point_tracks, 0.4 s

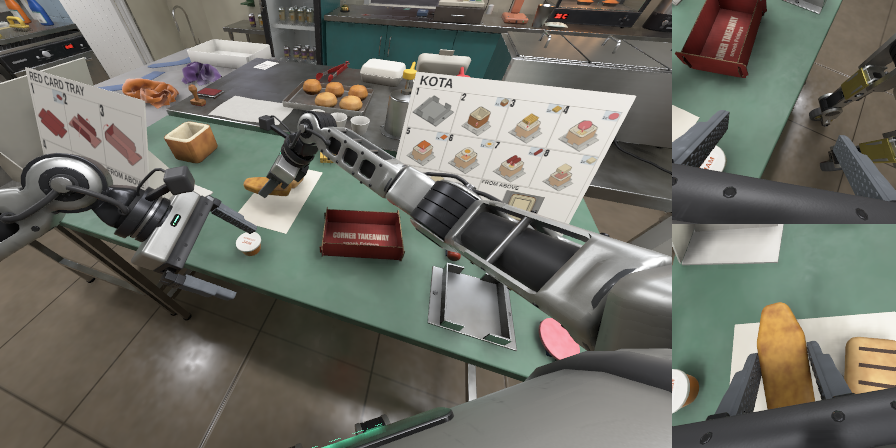R -169 -98 611, -64 42 65, 17 -75 64, 48. L -159 55 396, 64 48 59, -7 81 -58, 110. Base. Head -15 49. Camera 462, 0 -65 -76
0: (292.6, 155.1, 0.533)
1: (262.6, 192.9, 0.589)
2: (272.0, 175.4, 0.633)
10: (157.0, 220.5, 0.325)
11: (223.0, 296.1, 0.359)
12: (247.9, 224.2, 0.434)
base: (0.000, 0.000, 0.000)
head: (-0.255, 0.860)

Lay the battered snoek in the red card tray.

0: (296.9, 150.9, 0.518)
1: (265.9, 189.9, 0.575)
2: (274.7, 172.9, 0.617)
10: (157.2, 220.5, 0.325)
11: (223.2, 296.2, 0.358)
12: (248.1, 224.2, 0.434)
head: (-0.254, 0.859)
